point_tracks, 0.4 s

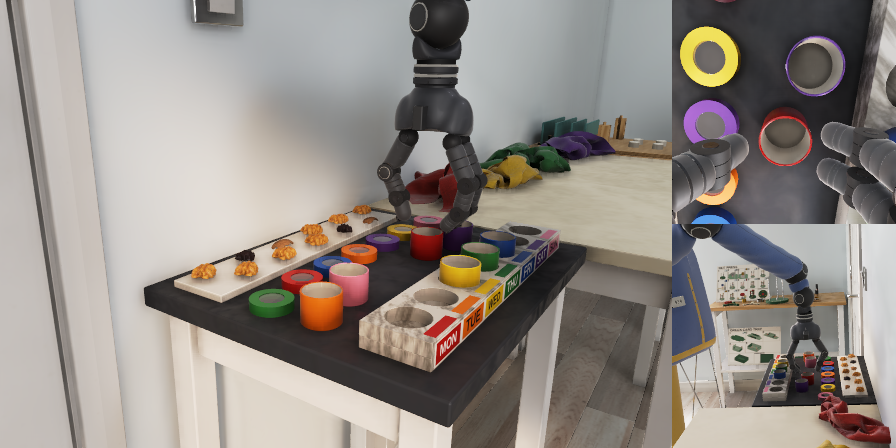R 133 -18 798, -1 96 28, 82 17 -54, 54, tips 0 -39 177, 15 38 178, -15 38 178. Camera 274, 1 -96 -28
0: (431.5, 127.1, 0.764)
1: (404.1, 206.7, 0.818)
2: (450.7, 214.5, 0.777)
3: (0.000, -0.039, 0.177)
4: (0.015, 0.038, 0.178)
5: (-0.015, 0.038, 0.178)

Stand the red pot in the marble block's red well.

0: (429.7, 143.8, 0.770)
1: (406.0, 222.5, 0.820)
2: (444.9, 229.7, 0.786)
3: (0.000, -0.032, 0.177)
4: (0.015, 0.033, 0.178)
5: (-0.015, 0.033, 0.178)
